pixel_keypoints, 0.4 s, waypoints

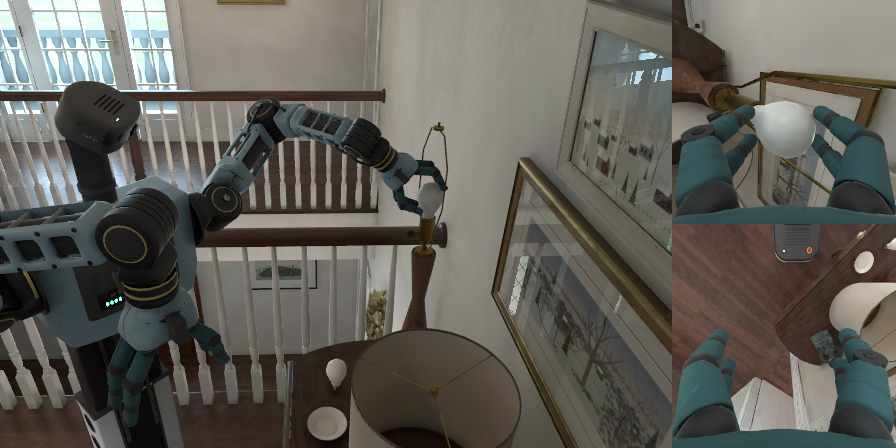R -209 193 647, -1 86 51, 68 -37 64, 112, tips 19 -66 131, 19 66 131, -19 66 131, -19 -66 131. L 214 -68 1186, 73 51 46, 67 -69 -28, 60, tips 18 38 131, 19 -38 131, -19 -39 131, -19 38 131. Camera 1973, 1 -86 -51

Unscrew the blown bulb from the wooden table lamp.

R320616499287772499378686499 L557396544601441490579465511t500495500i500505500m500506500r500495500
